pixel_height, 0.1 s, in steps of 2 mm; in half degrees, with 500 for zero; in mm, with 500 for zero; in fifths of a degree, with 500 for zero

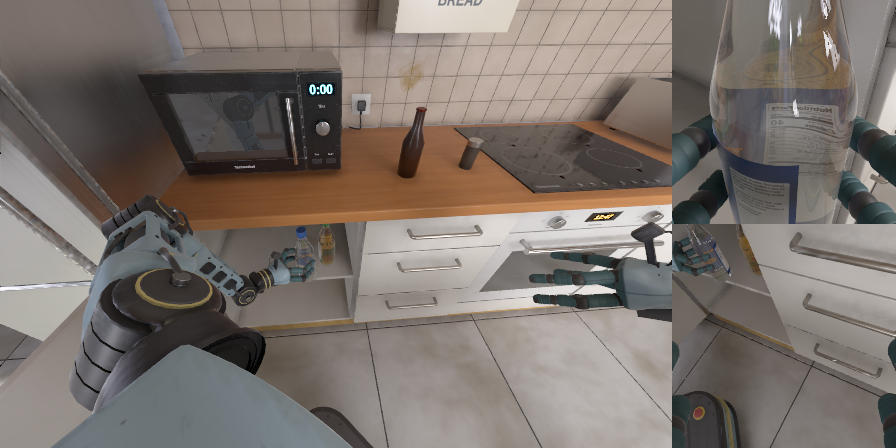R 405 358 240, -54 63 55, 81 21 55, 112, tips 19 -66 131, 19 66 131, -19 66 131, -19 -66 131. L -109 623 482, 72 22 66, 67 -1 -74, 57, tips 19 36 130, 19 -37 131, -19 -37 131, -19 36 131. Head 40 43. Camera 1242, 0 68 73, 100 0 0

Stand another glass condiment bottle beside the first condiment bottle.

R551275442500500500500 L301250304500482501485t500477495i500536489m500535489r500465490
